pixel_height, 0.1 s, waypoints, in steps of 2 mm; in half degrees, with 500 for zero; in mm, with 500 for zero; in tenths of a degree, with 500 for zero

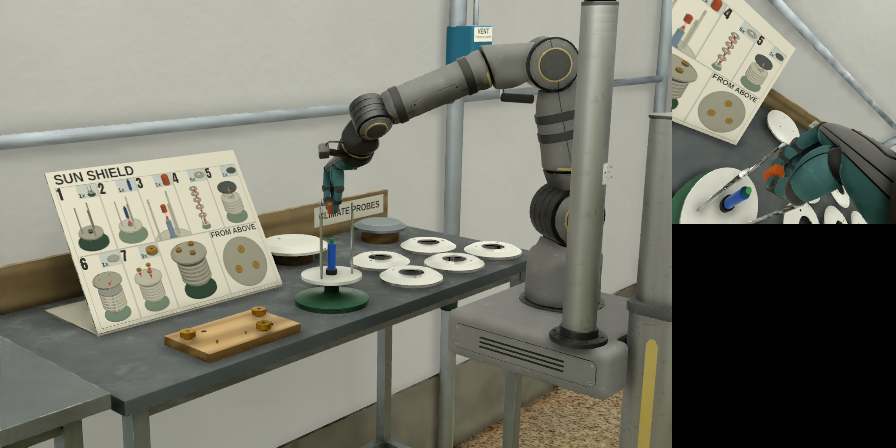R -6 324 1592, -10 99 6, -33 -9 94, 6, tips 13 29 104, 17 50 106, 3 44 105. Base. Camera 1355, 0 22 98, 100 0 0

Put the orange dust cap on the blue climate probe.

R332225495499500500494t502515494i499487495m500498499 B500499500
